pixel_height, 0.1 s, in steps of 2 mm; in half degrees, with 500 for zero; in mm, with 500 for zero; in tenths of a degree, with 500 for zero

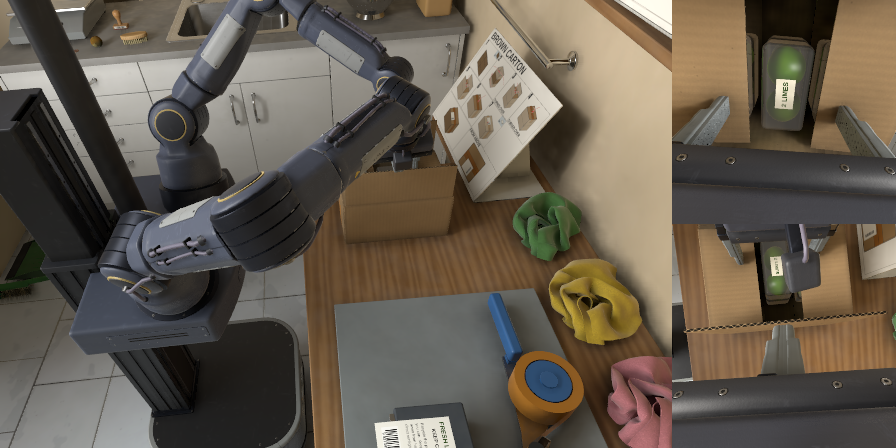R 98 561 718, 7 88 47, 99 -11 6, 0. L 96 669 855, 0 100 0, -100 0 -8, 110. Base. Camera 1657, -3 71 71, 100 5 0

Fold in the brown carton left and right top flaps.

R415175537512496513500 L388166493500500501501 B500500500
